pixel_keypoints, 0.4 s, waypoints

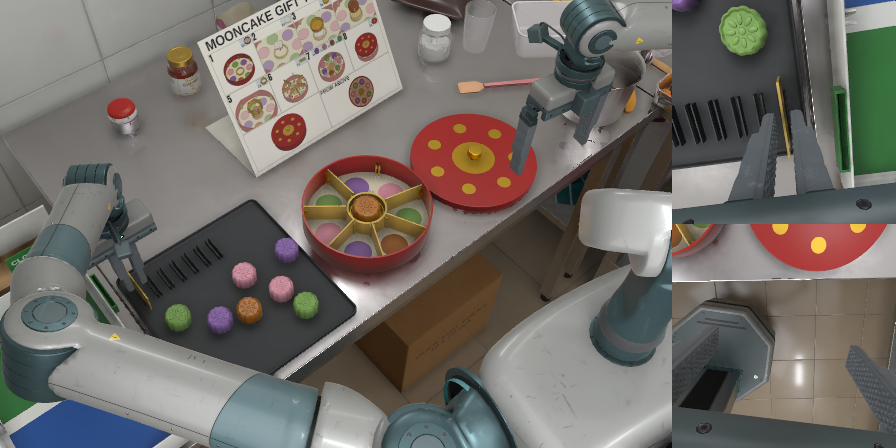R 364 -126 1232, 1 60 80, 87 -39 29, 128. L -363 99 1300, 2 60 80, -78 51 -36, 14. Camera 1159, 0 -60 -80

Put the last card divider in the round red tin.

R728311500677413500744366500 L286536519294599518311584518
